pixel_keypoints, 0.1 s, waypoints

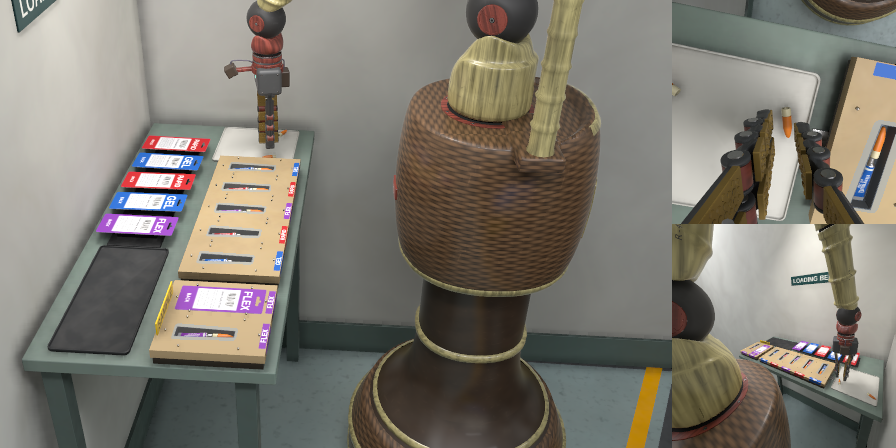R -153 -198 1792, -2 84 54, 18 54 -82, 18. Camera 871, 3 -84 -54

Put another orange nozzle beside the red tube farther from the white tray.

R432297500
